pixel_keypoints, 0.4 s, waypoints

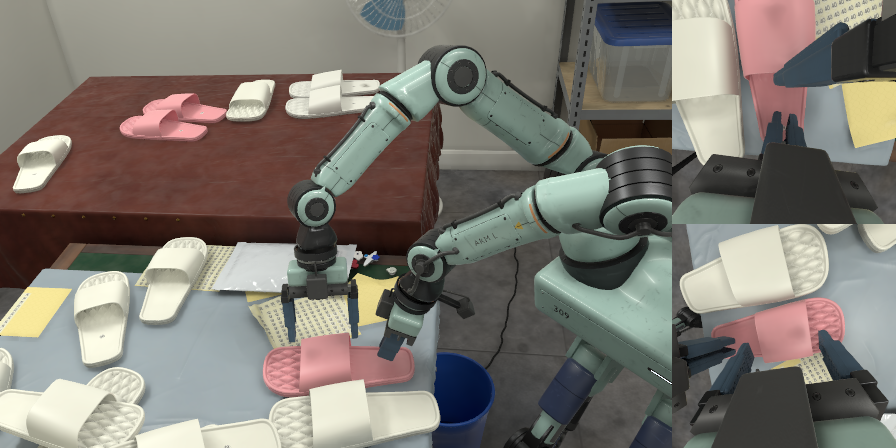R -22 179 1097, 8 95 31, -100 7 4, 94. L 89 212 1111, -26 74 62, 22 -58 78, 10. Camera 869, -8 -81 -58

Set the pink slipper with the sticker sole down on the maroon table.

R481569503 L573616501551678499549693502
